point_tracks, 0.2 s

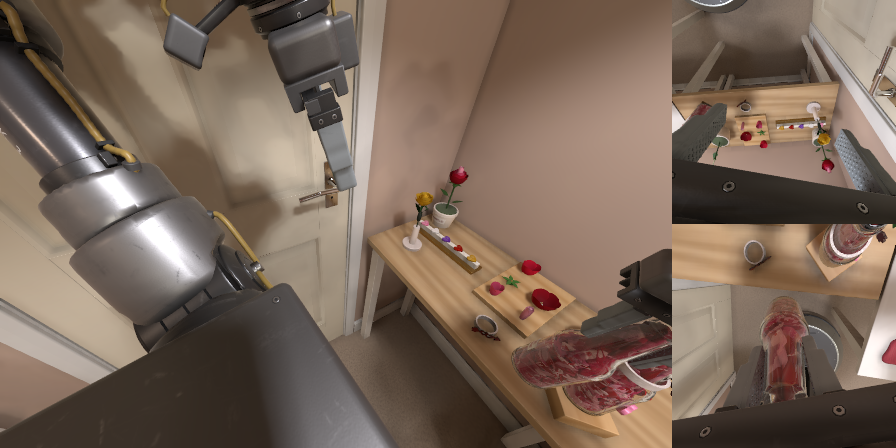R 341 143 272, -4 67 74, 71 54 -45, 37. L -3 -90 270, 26 62 74, -20 -72 67, 110. Base. Head 54 39. Camera 567, 0 -78 -63
0: (760.0, 299.8, 0.182)
1: (588.0, 323.2, 0.284)
2: (647.9, 359.9, 0.259)
10: (291.9, 19.5, 0.181)
11: (323.3, 125.2, 0.313)
12: (344.9, 179.8, 0.226)
base: (0.000, 0.000, 0.000)
head: (0.942, 0.683)

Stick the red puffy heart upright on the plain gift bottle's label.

0: (761.6, 299.7, 0.181)
1: (593.1, 326.0, 0.281)
2: (643.0, 356.6, 0.260)
10: (290.8, 19.3, 0.180)
11: (322.7, 125.2, 0.313)
12: (344.2, 179.9, 0.226)
base: (-0.008, 0.000, -0.127)
